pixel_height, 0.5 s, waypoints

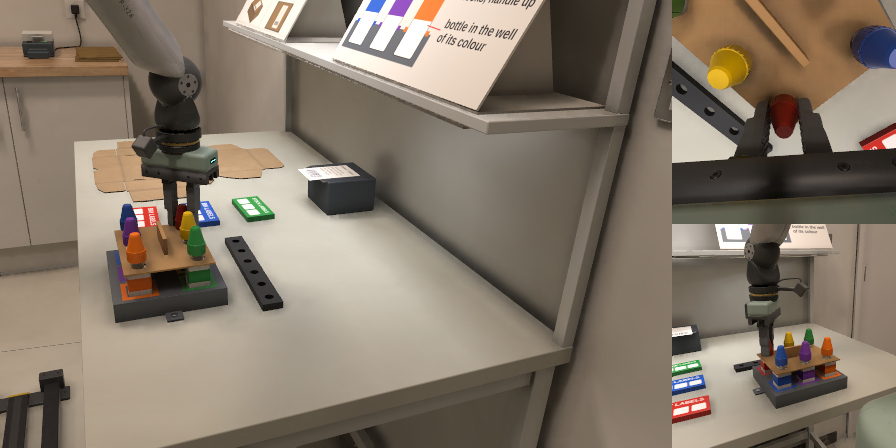R -233 379 889, 0 100 0, -97 0 24, 25. Base. Camera 465, 2 39 92, 100 -5 0

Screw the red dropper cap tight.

R182218085500501500512
